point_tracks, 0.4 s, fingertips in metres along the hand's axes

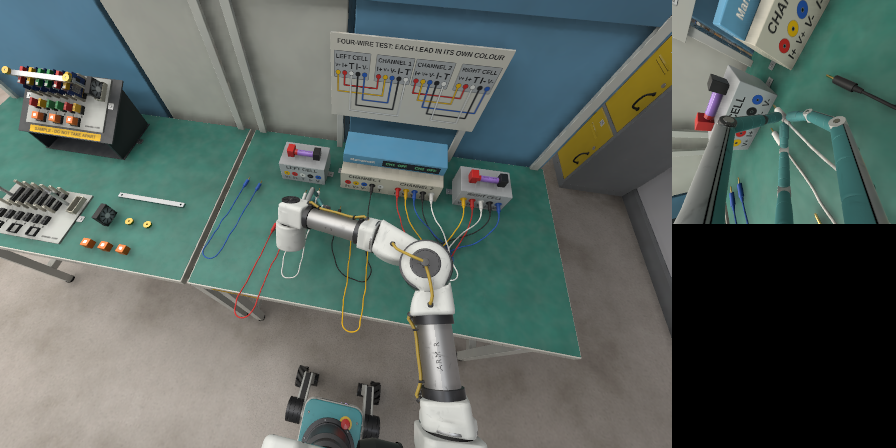R -71 -92 1019, 17 -42 89, -12 89 44, 8, tips 0 -10 200, 9 5 199, -9 5 200. Base. Camera 890, 0 -48 -88
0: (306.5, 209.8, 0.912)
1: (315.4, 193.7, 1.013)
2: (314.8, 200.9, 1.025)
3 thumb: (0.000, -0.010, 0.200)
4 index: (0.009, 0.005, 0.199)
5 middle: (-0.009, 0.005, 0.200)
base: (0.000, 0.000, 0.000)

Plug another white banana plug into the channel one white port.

0: (317.1, 204.1, 0.883)
1: (325.1, 189.2, 0.986)
2: (324.5, 194.5, 0.994)
3 thumb: (0.000, -0.006, 0.199)
4 index: (0.006, 0.003, 0.198)
5 middle: (-0.005, 0.002, 0.199)
